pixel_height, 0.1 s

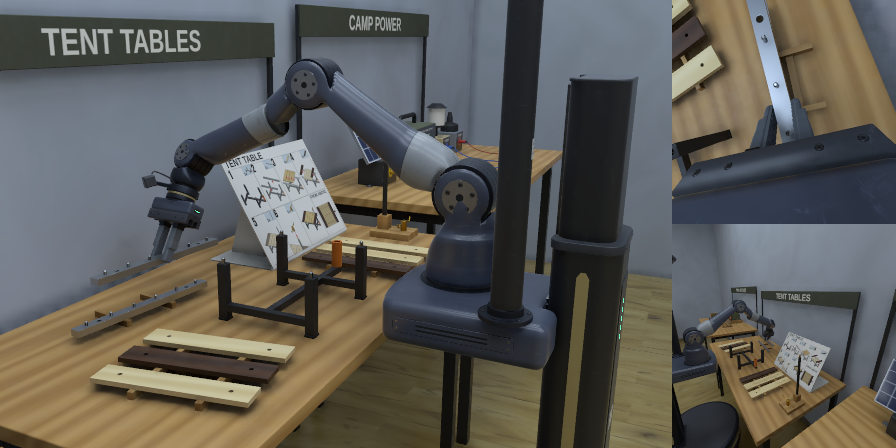R -368 451 1438, -27 86 -44, -85 1 53, 21. Base. Camera 563, 0 26 97, 100 0 0

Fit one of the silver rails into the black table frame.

R185242137500498499488 B500500500
